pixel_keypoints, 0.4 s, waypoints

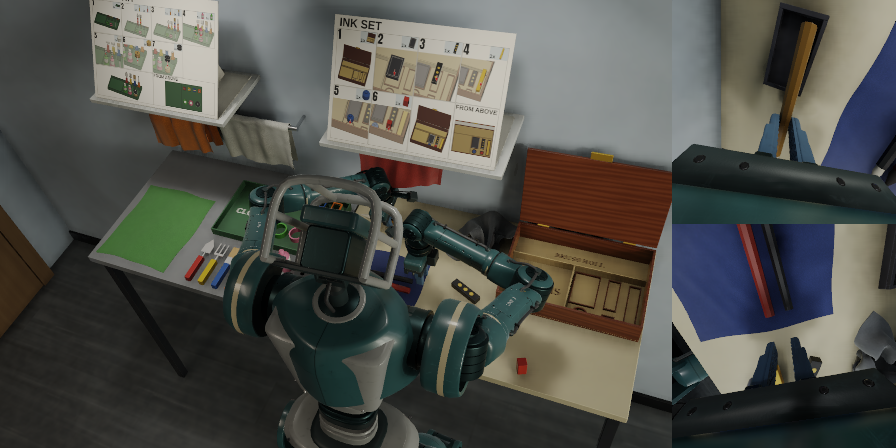R 227 137 1763, 15 65 75, 41 -73 55, 20. L 156 -13 1933, 24 47 85, -36 85 -38, 15. Base. Camera 1512, -15 -65 -75

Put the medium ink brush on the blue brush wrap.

R593533498592584498597566498 L539485479545525479547516477 B500500500
